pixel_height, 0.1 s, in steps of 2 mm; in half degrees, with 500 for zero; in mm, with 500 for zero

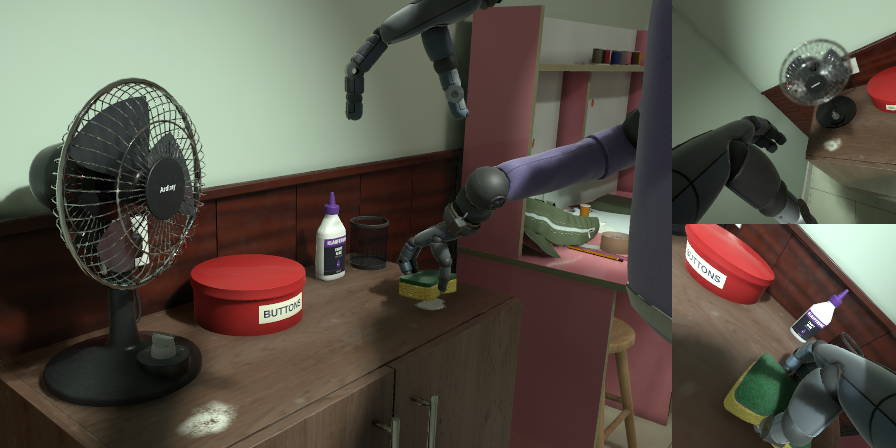R 168 374 1099, 0 100 -1, -75 1 66, 44, tips 17 7 105, 26 66 107, 7 66 107. L 70 42 641, 0 100 0, 100 0 5, 83, tips 17 11 104, 26 -92 107, 7 -92 107. Camera 1225, 1 24 97, 100 -2 0

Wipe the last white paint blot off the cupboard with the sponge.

R430286416500500500485t500507500i500496499m500497500 L406105592500500500500
